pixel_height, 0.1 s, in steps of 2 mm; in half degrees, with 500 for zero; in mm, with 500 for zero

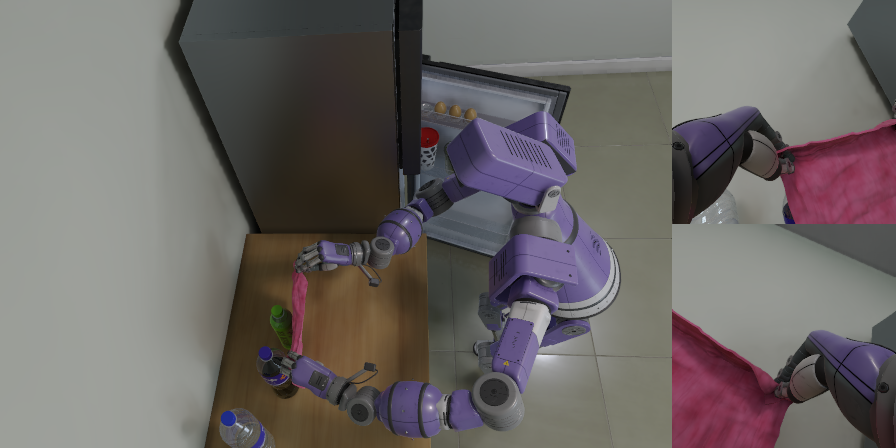R -247 1256 708, -93 34 -16, -34 -94 -6, 0, tips 14 39 125, 21 51 126, 9 54 127, -13 47 122. L -263 1257 462, -63 56 53, 61 78 -11, 0, tips 16 -39 125, 22 -50 126, 4 -45 124, -13 -47 122. Camera 2410, -10 83 56, 99 12 0

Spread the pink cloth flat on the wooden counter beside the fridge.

R309274559501499493500t508545474i497473485m495485491r500500500 L300362559499500499500t506457474i495527485m501512493r500499500
